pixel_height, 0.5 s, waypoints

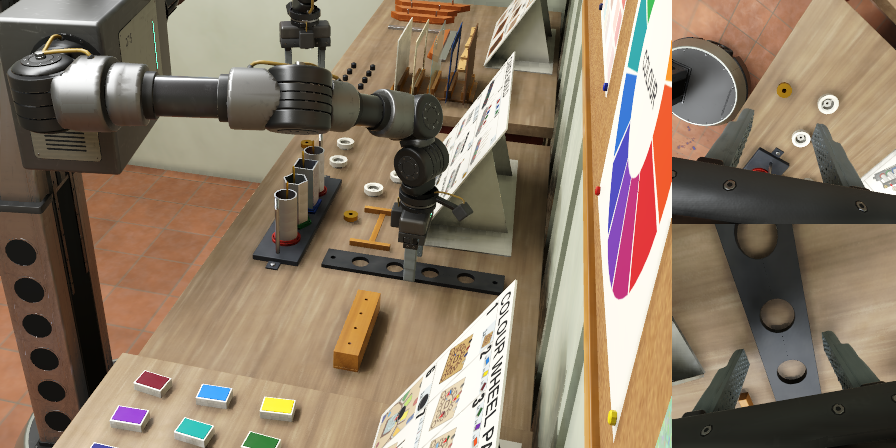R 157 836 1241, 0 100 0, -25 0 -97, 76. L -60 678 1772, 0 100 0, 99 0 14, 60. Base. Camera 860, 1 52 85, 100 -2 0

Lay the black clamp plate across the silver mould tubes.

R412265014500500500460 L304074181499501500500 B500500500
